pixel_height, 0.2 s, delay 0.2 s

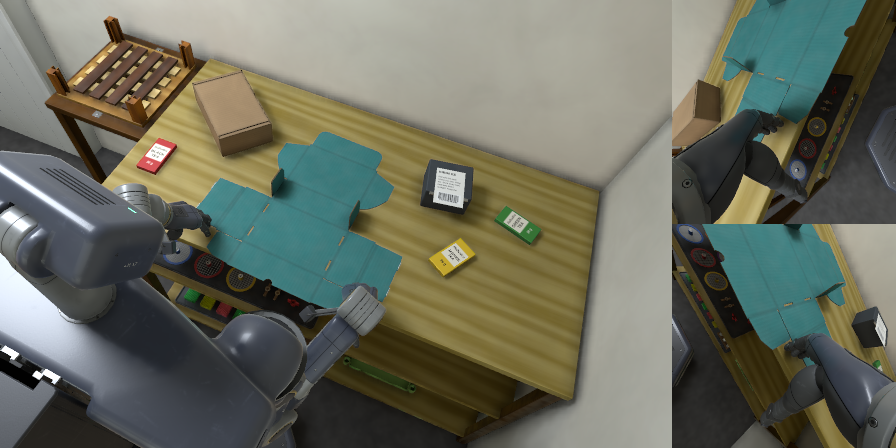R 108 1028 390, 14 97 -20, -4 20 98, 96, tips 15 -12 123, 21 106 124, 2 105 125, -13 107 122, -28 104 102. L -302 1029 580, -23 97 -3, -78 -20 -59, 96, tips 15 12 123, 21 -106 124, 3 -104 125, -13 -107 122, -28 -104 102. Base. Camera 1053, 6 85 53, 100 -7 0

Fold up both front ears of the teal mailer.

R348316024499499501500t500500500i500500500m502502500r500500500 L188242024499500501500t500500500i500500500m501497501 B500500500
